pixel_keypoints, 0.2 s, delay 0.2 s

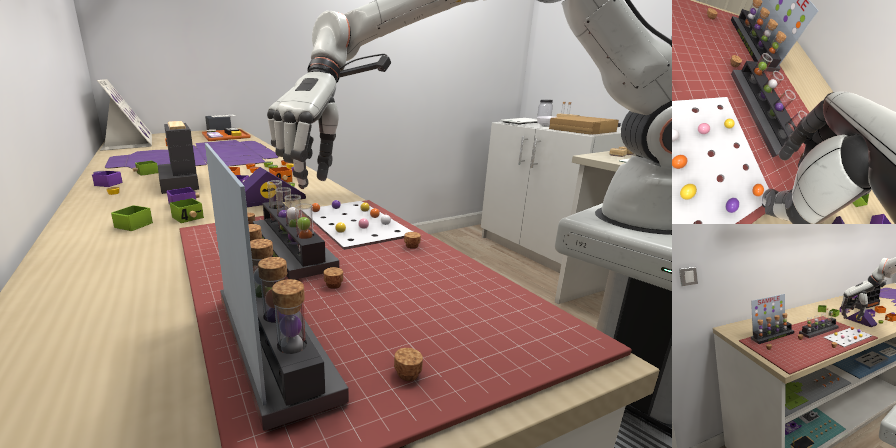R -45 -96 803, 0 95 32, -50 28 -82, 27, tips 21 32 177, 22 100 178, 9 61 105, -14 57 93, -31 55 84. Camera 277, -2 -94 -35

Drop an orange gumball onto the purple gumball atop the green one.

R477354522483443519472450526t500500500i500499500m500500501r500500500l500501501
